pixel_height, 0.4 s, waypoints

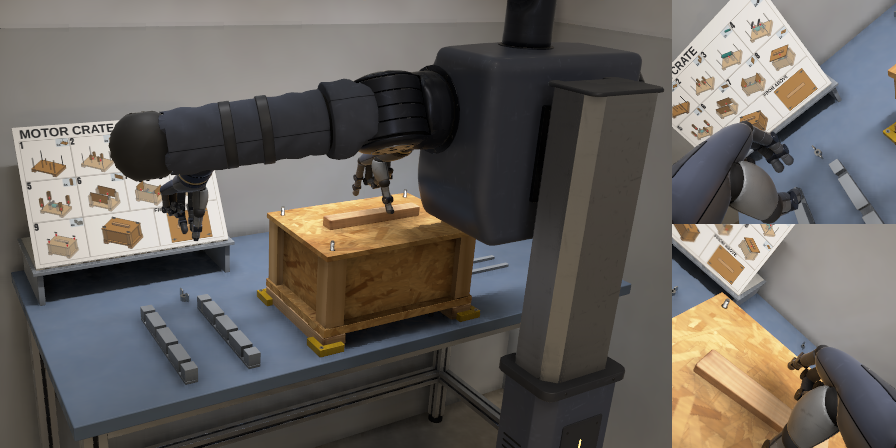R 96 491 1475, 1 100 3, -55 -2 84, 72, tips 15 -13 123, 15 106 123, 6 44 75, -10 40 67, -22 39 60. L -256 536 1377, 0 100 0, 47 0 -88, 27, tips 15 -26 125, 23 -68 125, 6 -68 126, -10 -40 66, -22 -39 60. Base. Camera 737, 2 35 94, 100 -4 0

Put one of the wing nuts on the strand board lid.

R380187264500496500482t500513502i500486502m500500500r500500500l500500500 L191229202500500500501t500500500r500500500l500500500 B500500500
